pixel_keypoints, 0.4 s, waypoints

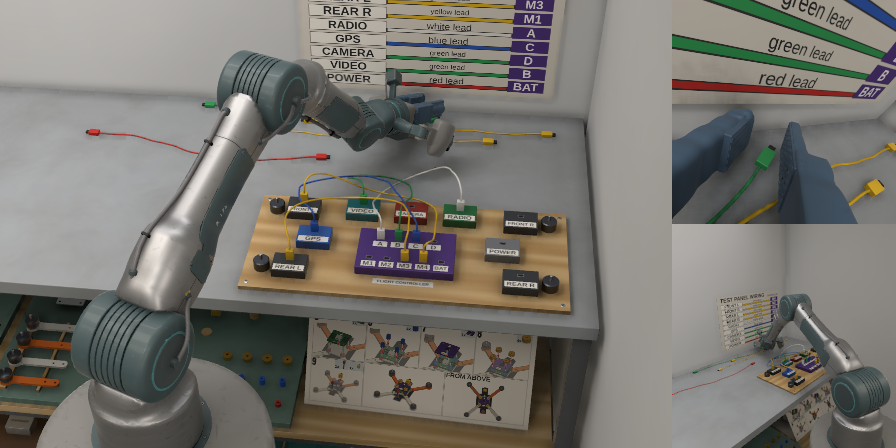R 196 -229 2024, 64 -20 74, 76 34 -56, 29. Base. Camera 1964, -3 -76 -65

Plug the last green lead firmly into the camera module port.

R551330511591324502603335503
